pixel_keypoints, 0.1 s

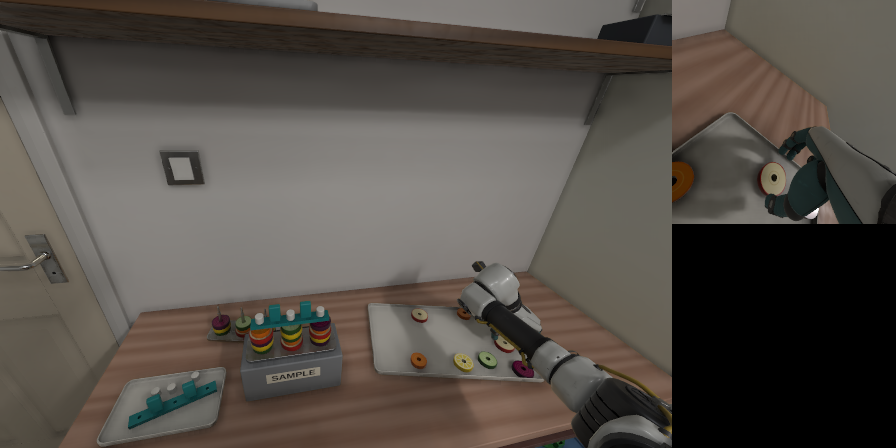R 474 307 728, -4 90 44, 100 2 5, 57, tips 15 11 125, 24 83 126, 6 83 125, -10 40 66, -21 39 59. Base. Camera 622, 4 -90 -44

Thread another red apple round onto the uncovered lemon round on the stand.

R683620505657669505680669504t500500500i500500500m500500500r500500500l500500499 B500500500
